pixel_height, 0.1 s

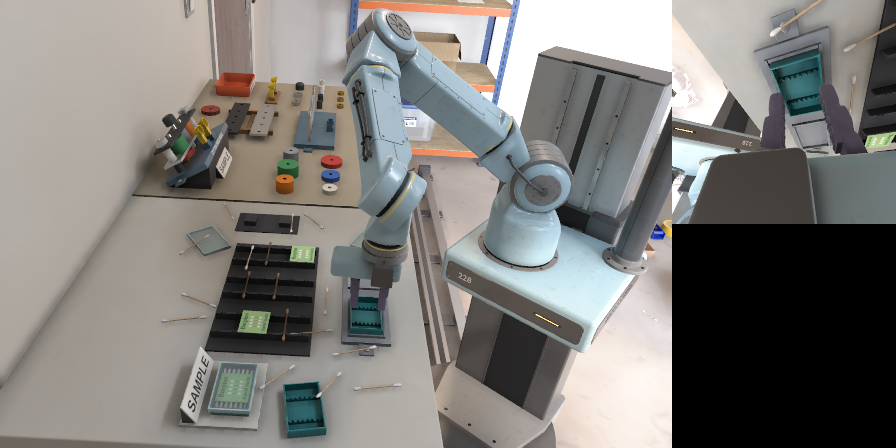R 96 573 665, -1 100 -4, -99 0 10, 32. Camera 639, 3 54 84, 100 -5 0

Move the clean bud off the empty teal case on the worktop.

R365315068492516502480
